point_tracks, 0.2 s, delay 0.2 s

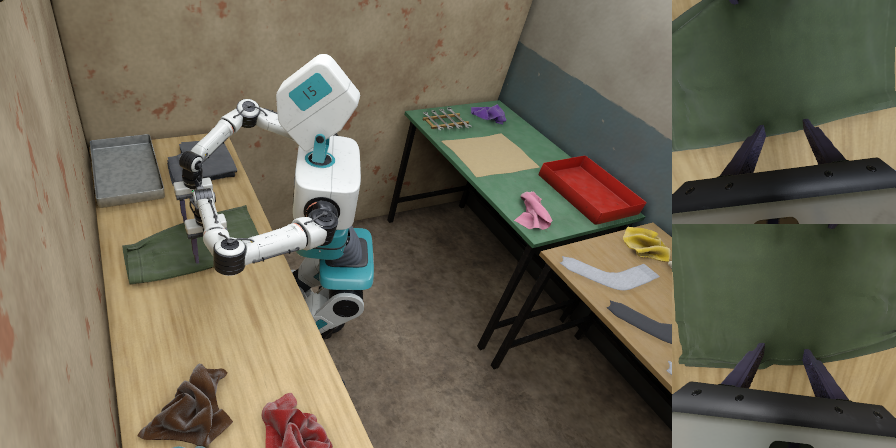R -526 -21 1904, -11 75 66, -92 18 -35, 71. L -446 113 1765, -11 75 65, 92 -18 36, 70. Base. Camera 2134, 11 -75 -66
0: (192.9, 192.4, 1.825)
1: (207.5, 215.4, 1.920)
2: (183.0, 219.6, 1.888)
10: (205.5, 230.0, 1.687)
11: (220.3, 252.8, 1.781)
12: (194.5, 258.1, 1.749)
base: (0.000, 0.000, 0.000)

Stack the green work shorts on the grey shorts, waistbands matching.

0: (192.8, 196.4, 1.837)
1: (207.3, 219.0, 1.932)
2: (183.0, 223.3, 1.900)
10: (205.4, 234.1, 1.698)
11: (220.2, 256.6, 1.793)
12: (194.5, 261.8, 1.760)
